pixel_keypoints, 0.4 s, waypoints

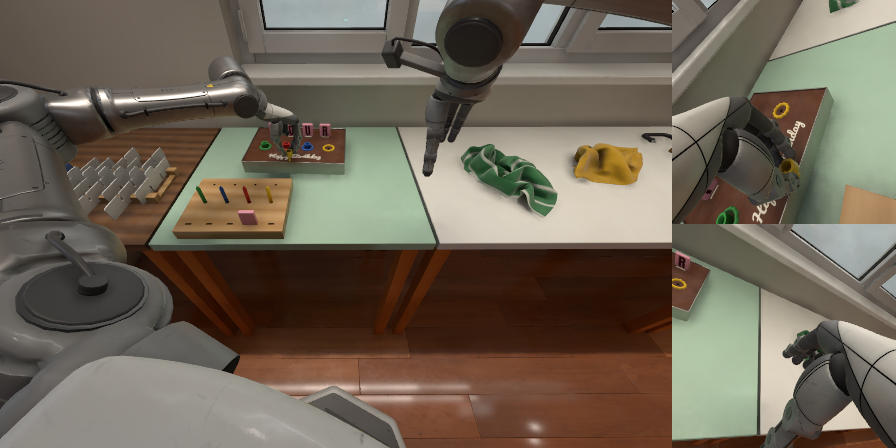R 173 -135 444, 0 67 74, 43 -67 61, 104, tips 9 -10 133, 25 112 135, 7 113 135, -11 113 131. L -141 -219 726, 0 67 74, -72 51 -47, 15, tips 16 -35 134, 25 -66 135, 6 -66 135, -11 -46 61. Base. Camera 486, 0 -67 -74

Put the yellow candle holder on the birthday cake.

R617277500586415500600365500 L474312559474373558479369548t500488496i499506498m500506497r500499500 B500500500
